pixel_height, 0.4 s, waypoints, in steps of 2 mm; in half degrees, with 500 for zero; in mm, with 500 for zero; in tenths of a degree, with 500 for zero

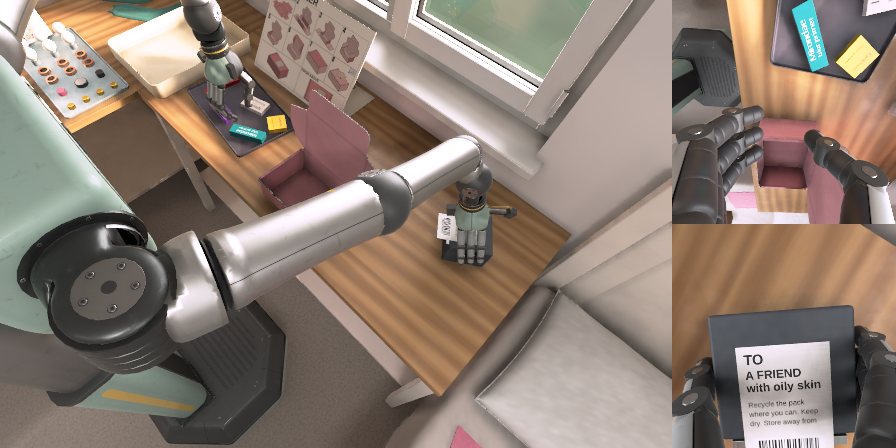R 379 857 452, 30 95 -7, -19 -1 -98, 126, tips 0 -78 144, 23 71 147, 0 74 146, -23 77 145. L -237 711 744, 15 98 -15, 73 0 68, 41, tips 0 30 145, 23 -28 146, 0 -29 147, -23 -28 147. Base. Camera 1696, 3 87 49, 100 -3 0

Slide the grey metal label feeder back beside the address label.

R471233421500500500499t500503502i500494500m500500501r500497502 L237106492500500500501t500500500i500500500m500500500r500500500 B500500500
